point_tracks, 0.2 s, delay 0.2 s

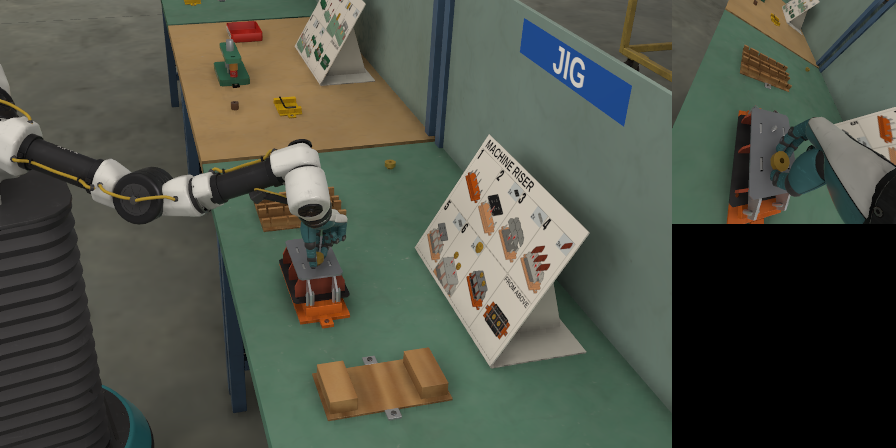R -38 63 1612, -1 87 50, 26 -48 84, 26, tips 15 26 125, 24 67 126, 6 67 125, -10 40 66, -21 39 60. Base. Camera 960, 1 -87 -50
0: (315.5, 201.3, 1.552)
1: (312.3, 260.9, 1.593)
2: (318.9, 249.0, 1.631)
3: (0.015, 0.026, 0.125)
4: (0.024, 0.067, 0.126)
5: (0.006, 0.067, 0.125)
6: (-0.010, 0.040, 0.066)
7: (-0.021, 0.039, 0.060)
base: (0.000, 0.000, 0.000)

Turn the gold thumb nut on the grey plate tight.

0: (315.0, 201.9, 1.552)
1: (310.4, 258.4, 1.603)
2: (319.6, 252.6, 1.622)
3: (0.017, 0.040, 0.121)
4: (0.023, 0.059, 0.123)
5: (0.006, 0.061, 0.123)
6: (-0.010, 0.040, 0.062)
7: (-0.020, 0.039, 0.056)
